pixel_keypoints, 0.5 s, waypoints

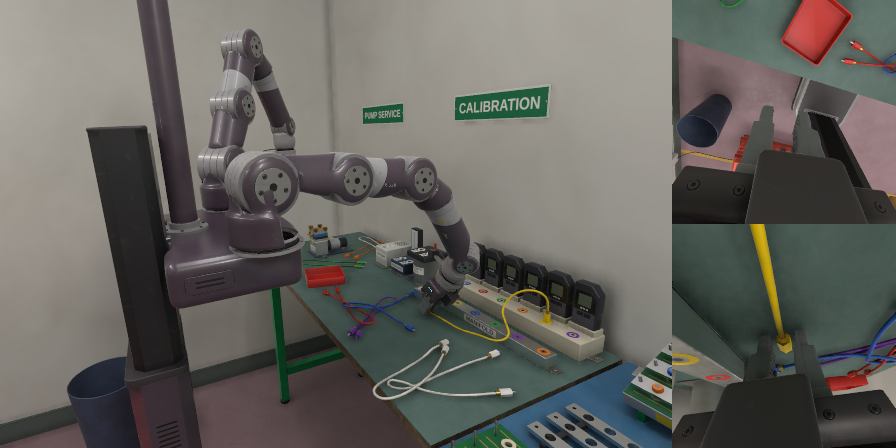R 258 235 1095, -25 69 68, -86 17 -49, 23. L -156 -93 1294, 6 97 25, 51 19 -84, 23. Base. Camera 533, -5 -97 -25

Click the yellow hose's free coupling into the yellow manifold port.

R608573494592610489587612499 B500500500
